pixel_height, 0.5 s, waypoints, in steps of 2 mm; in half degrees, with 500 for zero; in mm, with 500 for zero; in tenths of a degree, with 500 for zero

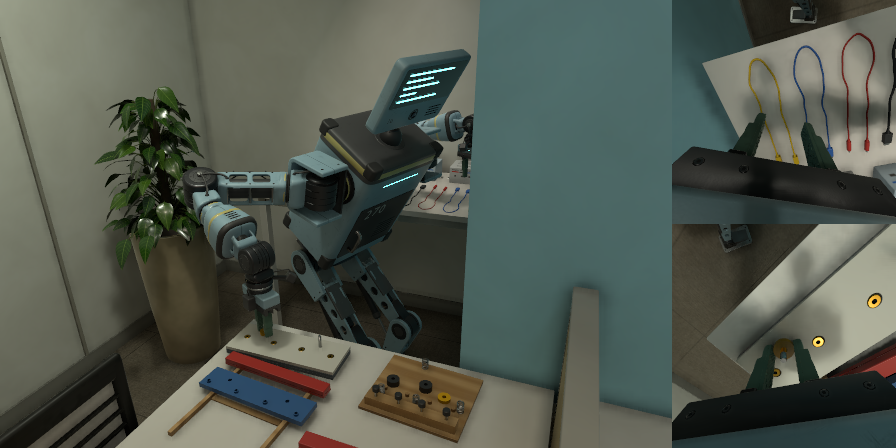R -222 757 1132, 0 100 0, 61 0 -79, 27. L 503 616 1928, 0 100 1, -61 -1 79, 50. Base. Camera 1547, -2 38 92, 100 5 0

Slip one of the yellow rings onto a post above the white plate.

R264329393500500500488 L470175465 B500500500
